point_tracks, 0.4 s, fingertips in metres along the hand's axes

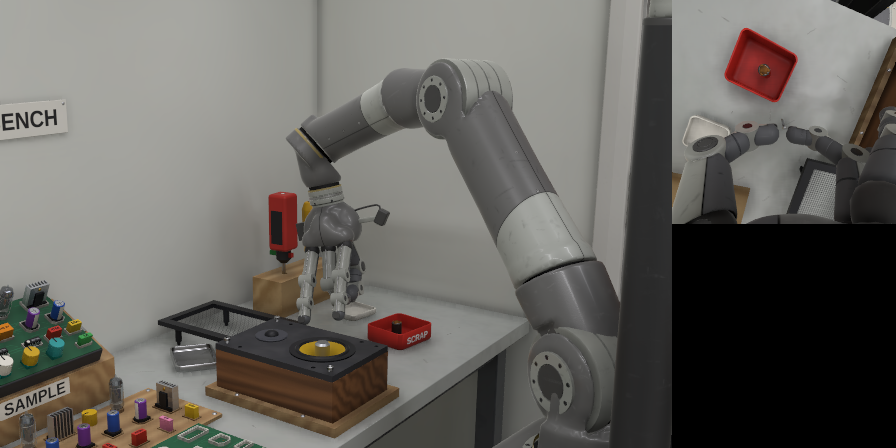R 21 136 1502, 20 98 9, -36 15 -92, 8, tips 0 -18 156, 30 122 159, 0 13 156, -30 122 159. Base. Camera 1341, 1 -97 -23
0: (333.4, 234.2, 1.492)
1: (350.1, 300.1, 1.515)
2: (344.6, 303.9, 1.489)
3 thumb: (0.000, -0.018, 0.156)
4 index: (0.030, 0.122, 0.159)
5 middle: (0.000, 0.013, 0.156)
6 ring: (-0.030, 0.122, 0.159)
base: (0.000, 0.000, 0.000)

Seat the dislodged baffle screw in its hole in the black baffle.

0: (345.6, 235.4, 1.493)
1: (354.6, 303.1, 1.516)
2: (337.6, 305.8, 1.492)
3 thumb: (0.000, -0.022, 0.158)
4 index: (0.030, 0.125, 0.156)
5 middle: (0.000, 0.020, 0.160)
6 ring: (-0.030, 0.125, 0.157)
